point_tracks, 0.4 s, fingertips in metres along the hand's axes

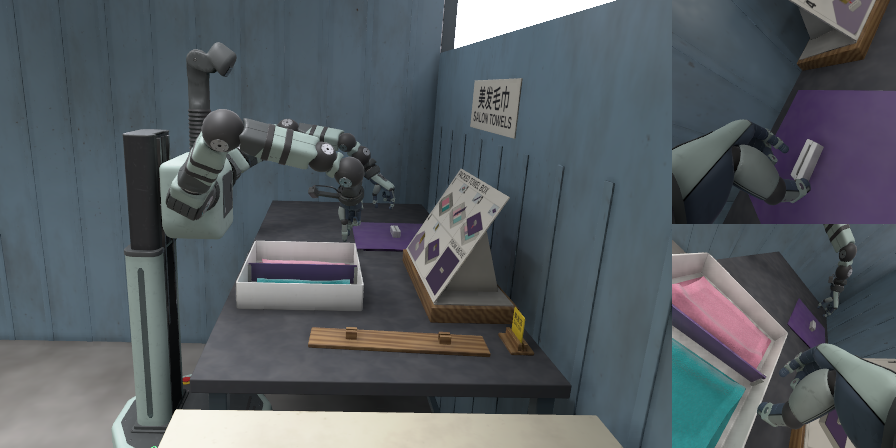R 27 27 1313, -4 97 25, 16 -25 96, 26, tips 13 12 104, 13 66 106, 5 36 62, -9 34 56. L 174 -65 1863, -3 97 26, -95 -11 31, 26, tips 13 -12 104, 12 -66 105, 6 -37 62, -9 -34 55. Base. Camera 1329, 3 -97 -26
0: (347.6, 187.3, 1.282)
1: (344.2, 235.7, 1.291)
2: (346.8, 231.0, 1.335)
3 thumb: (0.013, 0.012, 0.104)
4 index: (0.013, 0.066, 0.106)
5 middle: (0.005, 0.036, 0.062)
6 ring: (-0.009, 0.034, 0.056)
10: (384.5, 172.5, 1.832)
11: (376.7, 204.5, 1.870)
12: (389.0, 205.7, 1.856)
13 thumb: (0.013, -0.012, 0.104)
14 index: (0.012, -0.066, 0.105)
15 middle: (0.006, -0.037, 0.062)
16 ring: (-0.009, -0.034, 0.055)
base: (0.000, 0.000, 0.000)

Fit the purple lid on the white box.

0: (347.5, 187.4, 1.282)
1: (344.1, 235.8, 1.290)
2: (346.7, 231.0, 1.335)
4 index: (0.013, 0.065, 0.106)
5 middle: (0.005, 0.036, 0.063)
6 ring: (-0.009, 0.033, 0.055)
10: (384.5, 172.4, 1.832)
11: (376.4, 204.4, 1.870)
12: (389.3, 205.7, 1.855)
13 thumb: (0.013, -0.010, 0.105)
14 index: (0.013, -0.070, 0.106)
15 middle: (0.005, -0.037, 0.066)
16 ring: (-0.009, -0.034, 0.056)
